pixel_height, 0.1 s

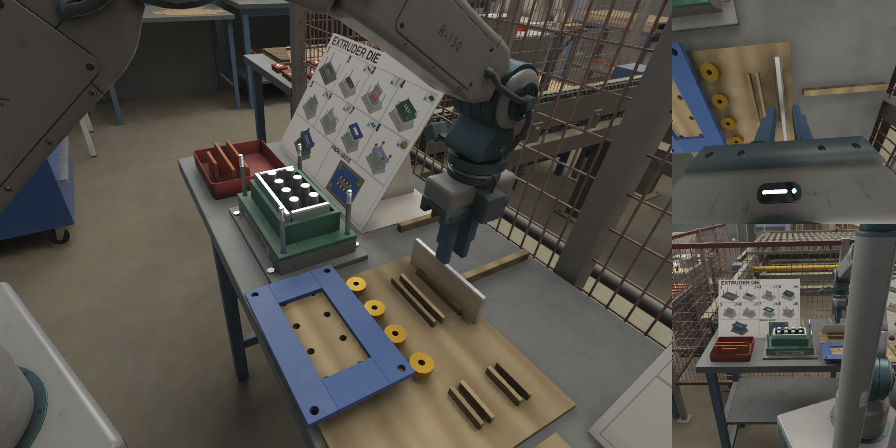R 176 349 443, 0 100 0, 88 0 48, 22. Base. Camera 427, 2 57 82, 100 -3 0

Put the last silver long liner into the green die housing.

R450252075500500500501 B500500500
